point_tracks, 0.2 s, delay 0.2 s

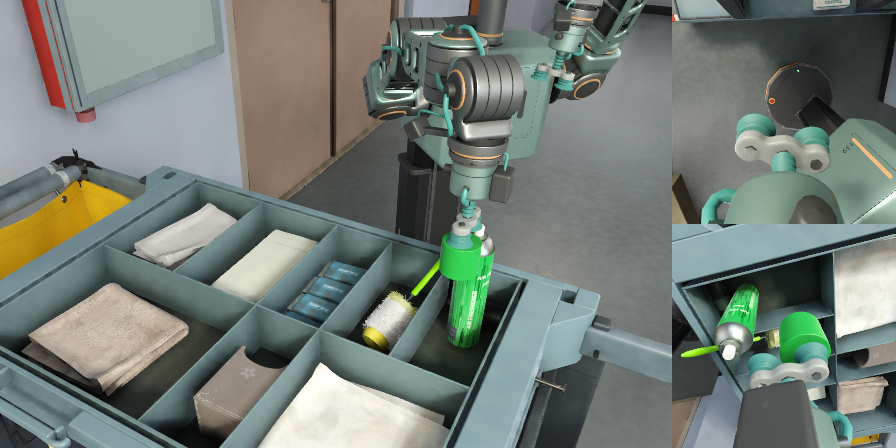R 165 12 745, -1 87 50, -45 44 -78, 0. L 385 -253 1040, -13 83 54, -68 -47 56, 40. Camera 1665, 0 -84 -54
0: (475.8, 145.3, 0.685)
1: (465.8, 229.2, 0.753)
2: (461.5, 236.3, 0.737)
10: (573.7, 12.5, 0.975)
11: (535.7, 76.0, 1.057)
12: (565.5, 87.2, 1.023)

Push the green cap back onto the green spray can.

0: (496.9, 99.9, 0.705)
1: (485.1, 183.2, 0.777)
2: (481.2, 189.8, 0.762)
10: (573.9, 12.7, 0.975)
11: (535.8, 76.2, 1.056)
12: (565.7, 87.4, 1.023)
